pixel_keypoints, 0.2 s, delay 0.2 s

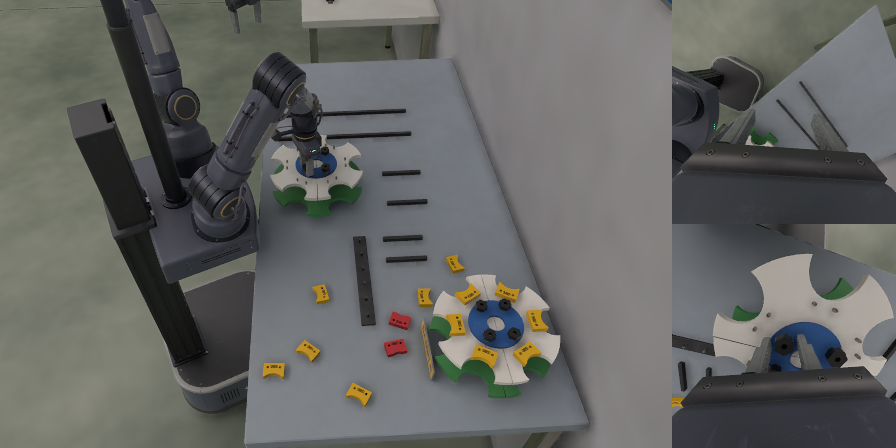R -88 -171 1601, 0 68 74, -41 -67 62, 37. L -282 -638 1686, 1 67 74, 65 -56 50, 81. Base. Camera 2036, -1 -67 -74

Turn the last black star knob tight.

R469367500475417508466412493 L406147500423192500399210500 B500500500
